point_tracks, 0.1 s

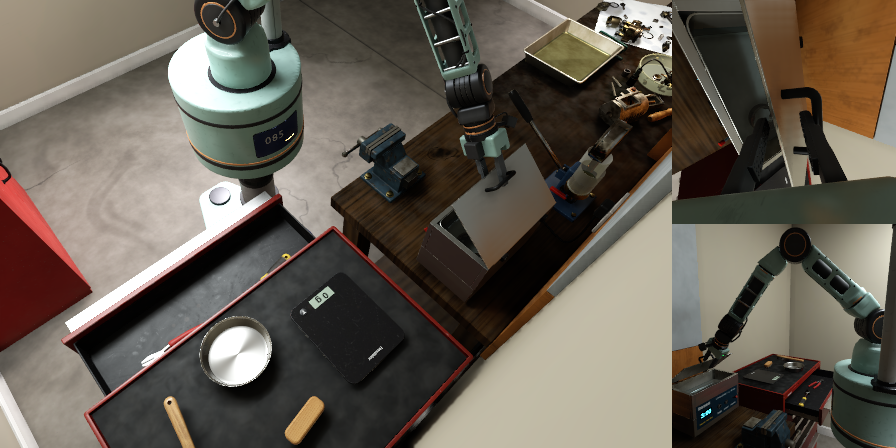R 356 -87 988, 39 82 43, 55 16 -82, 34. Camera 1085, 3 -54 -84
0: (481.6, 135.3, 0.937)
1: (484.9, 182.8, 1.010)
2: (505.7, 185.0, 0.966)

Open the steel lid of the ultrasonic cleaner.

0: (499.5, 135.6, 0.901)
1: (501.8, 184.7, 0.974)
2: (524.3, 187.0, 0.929)
